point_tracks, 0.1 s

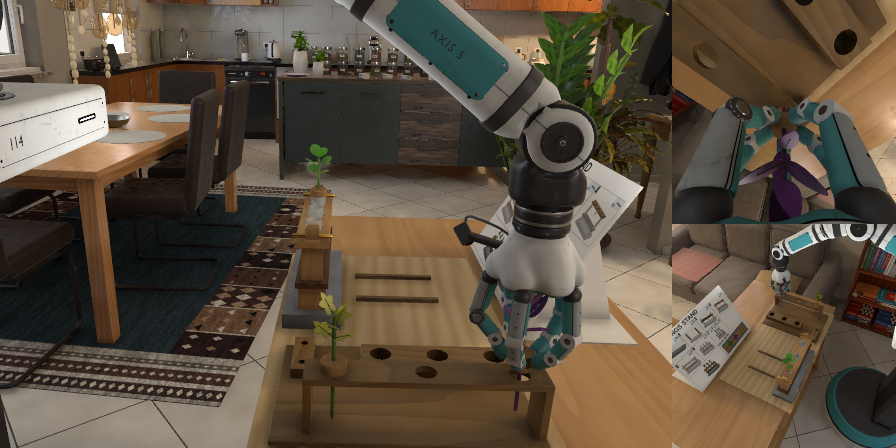R 218 148 666, -2 95 32, 97 9 -21, 25, tips 0 -21 144, 20 -6 145, 12 17 144, -12 16 144, -19 -6 145. Base. Camera 475, 2 -95 -32
0: (535.7, 254.1, 0.627)
1: (502.1, 347.3, 0.670)
2: (542.2, 352.5, 0.661)
3: (0.000, -0.021, 0.144)
4: (0.020, -0.006, 0.145)
5: (0.012, 0.017, 0.144)
6: (-0.012, 0.016, 0.144)
7: (-0.019, -0.006, 0.145)
base: (0.000, 0.000, 0.000)

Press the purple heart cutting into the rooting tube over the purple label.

0: (537.0, 243.8, 0.623)
1: (509.7, 339.1, 0.665)
2: (536.6, 342.5, 0.658)
3: (0.000, -0.001, 0.133)
4: (-0.009, 0.002, 0.125)
5: (-0.005, -0.007, 0.125)
6: (0.005, -0.008, 0.124)
7: (0.011, 0.003, 0.123)
